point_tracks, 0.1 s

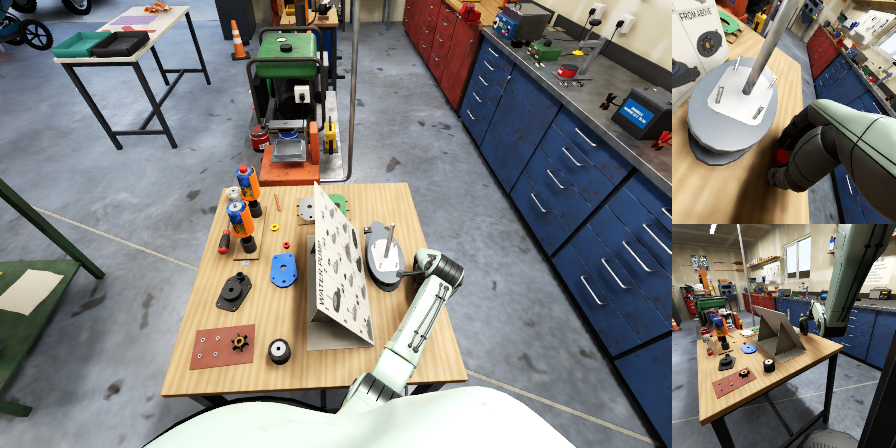R 267 175 966, 0 66 75, 21 -73 65, 43, tips 20 24 149, 27 85 150, 5 86 150, -16 87 146. Base. Head -42 49. Camera 1664, 0 -66 -75
0: (425.2, 255.2, 0.876)
1: (416.4, 284.8, 0.946)
2: (417.0, 268.5, 0.987)
3: (0.020, 0.024, 0.149)
4: (0.027, 0.085, 0.150)
5: (0.005, 0.086, 0.150)
6: (-0.016, 0.087, 0.146)
base: (0.000, 0.000, 0.000)
head: (-0.735, 0.849)

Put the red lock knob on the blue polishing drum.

0: (424.9, 256.2, 0.878)
1: (416.3, 284.3, 0.951)
2: (416.8, 270.4, 0.985)
3: (0.020, 0.029, 0.149)
4: (0.027, 0.079, 0.150)
5: (0.005, 0.081, 0.150)
6: (-0.016, 0.082, 0.146)
